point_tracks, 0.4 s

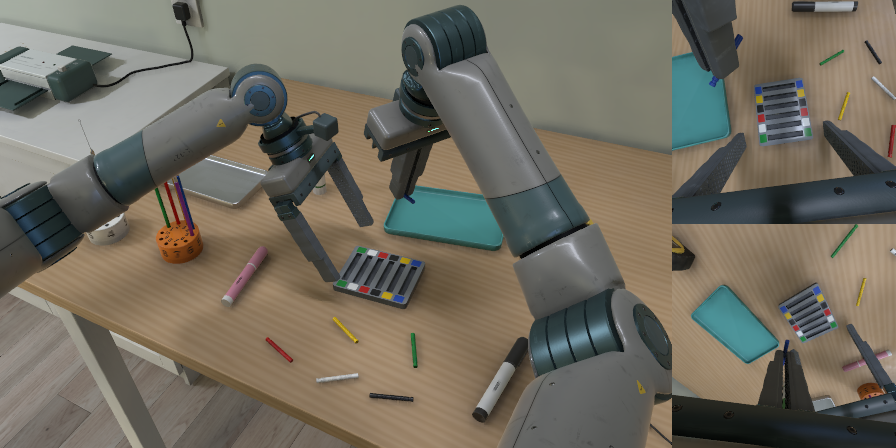R 92 -53 865, -7 51 86, -90 34 -28, 4. L 17 31 924, 46 78 43, -41 61 -67, 117. Camera 672, -8 -76 -64
0: (417.3, 130.5, 0.762)
1: (408.7, 182.5, 0.868)
2: (393.5, 188.1, 0.861)
10: (307.8, 178.7, 0.872)
11: (326.8, 274.6, 0.878)
12: (363.9, 215.9, 0.970)

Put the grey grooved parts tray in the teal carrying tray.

0: (417.1, 130.5, 0.762)
1: (407.2, 183.0, 0.867)
2: (394.6, 187.6, 0.862)
10: (311.0, 191.6, 0.885)
11: (330.4, 285.6, 0.890)
12: (365.8, 227.4, 0.981)
